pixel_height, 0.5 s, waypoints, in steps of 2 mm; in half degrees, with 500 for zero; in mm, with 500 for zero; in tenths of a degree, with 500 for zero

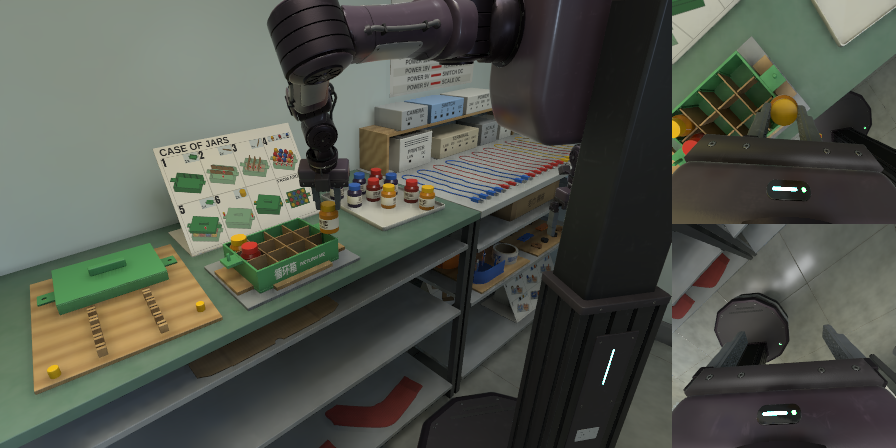R 636 544 1051, 0 100 0, 99 0 15, 110. L -34 396 939, 4 94 34, 99 0 -11, 37. Base. Camera 1349, -2 43 90, 100 4 0

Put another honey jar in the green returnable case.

R570228402500500500500 L256222483500500500490 B500500500
